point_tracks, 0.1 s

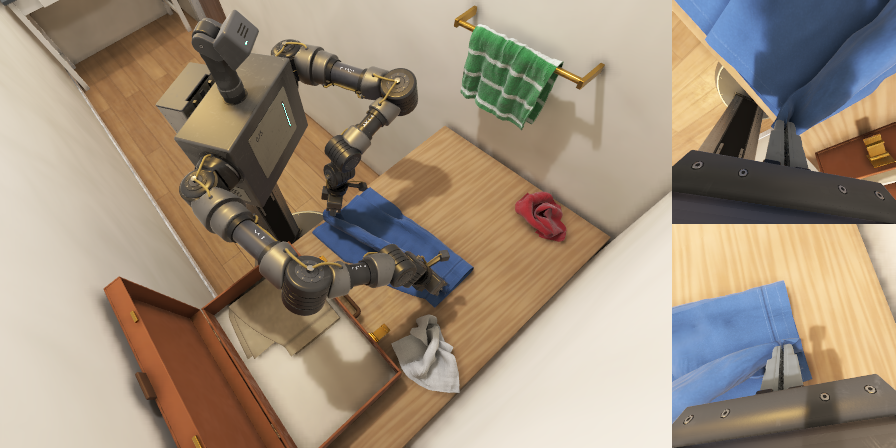R 313 173 1105, 60 26 76, 55 56 -62, 3. L -10 -44 1257, -10 54 83, -11 83 -55, 3. Base. Camera 1927, -14 -48 -87
0: (421.0, 273.6, 1.014)
1: (434.8, 277.2, 1.112)
2: (440.2, 282.1, 1.098)
10: (335.5, 188.8, 1.157)
11: (331.8, 213.0, 1.251)
12: (332.6, 207.7, 1.263)
base: (0.000, 0.000, 0.000)

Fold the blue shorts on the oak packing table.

0: (428.0, 265.0, 1.005)
1: (440.1, 271.1, 1.104)
2: (445.4, 275.8, 1.090)
10: (341.6, 179.9, 1.145)
11: (336.7, 205.2, 1.237)
12: (337.4, 200.4, 1.249)
